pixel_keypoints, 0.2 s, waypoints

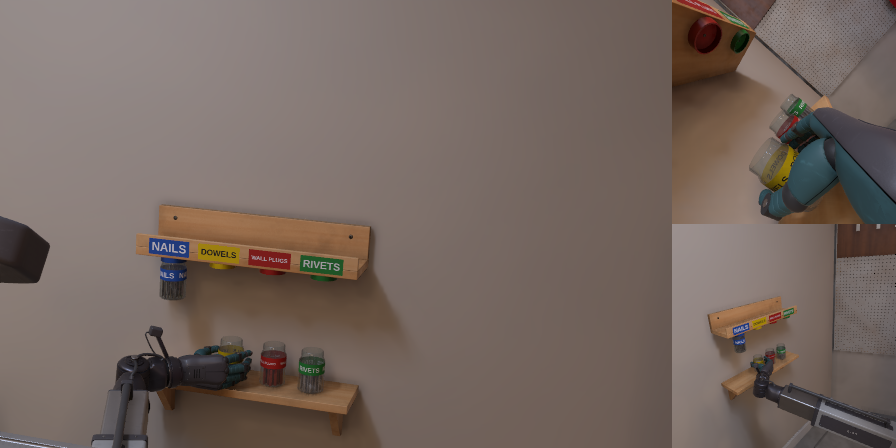R -229 283 1923, 41 -14 90, 91 13 -39, 67, tips 15 6 122, 21 88 123, 4 88 123, -13 88 119, -28 89 104. Base. Camera 1588, 7 -98 -17

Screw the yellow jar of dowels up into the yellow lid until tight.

R366714501382686499409695503t500510500i500489500m500489500r500489500l501490503 B500500500
